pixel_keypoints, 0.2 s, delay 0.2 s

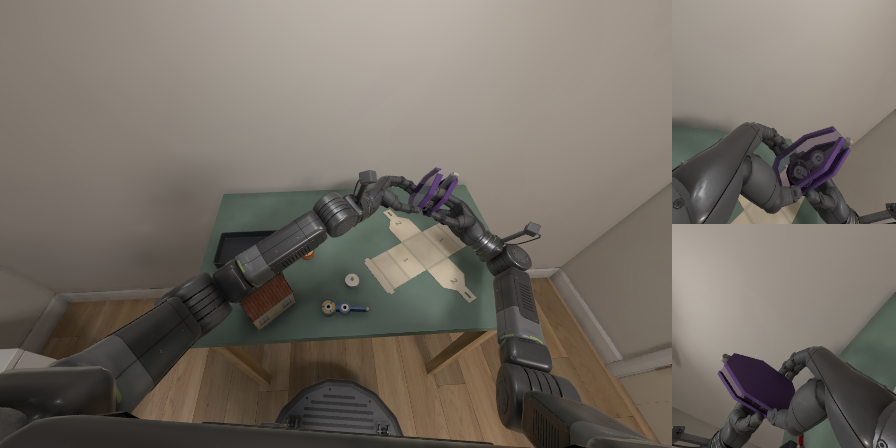R 241 -45 647, -95 -25 -20, 7 -76 65, 47, tips 15 15 125, 23 78 125, 7 78 126, -10 42 56, -22 42 51. L 188 -61 635, 93 24 26, -3 78 -63, 51, tips 15 -14 124, 23 -80 125, 7 -80 125, -10 -43 56, -22 -42 51. Base. Head 3 50. Camera 1452, 0 -64 -77

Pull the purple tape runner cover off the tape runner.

R639491503600484511596461496t505551479i498471492m499472490r500500500l501500501 L527439497574473505570447490t505448480i499527494m499526492r500501500l501501501
